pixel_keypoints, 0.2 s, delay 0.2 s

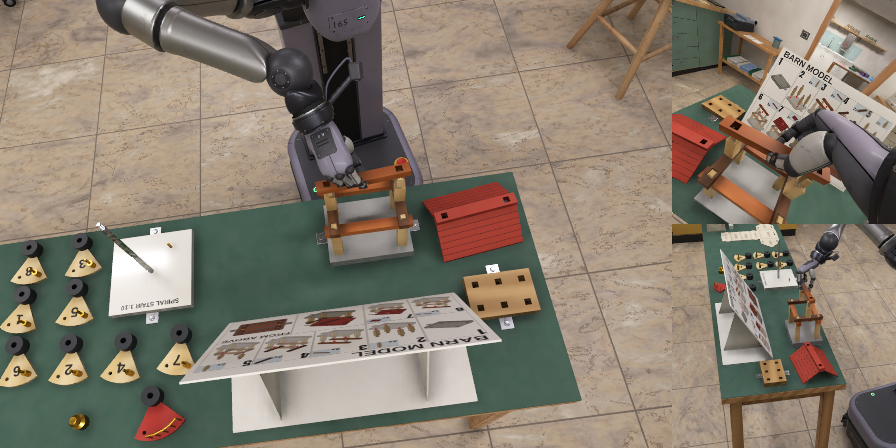R 42 -75 860, 49 37 78, 12 86 -49, 6, tips 12 26 104, 13 51 105, 6 38 52, -8 37 47. Base. Camera 958, -9 -43 -90

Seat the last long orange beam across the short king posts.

R487376502523423500526438503t504520493i504480491r500500500 B500500500
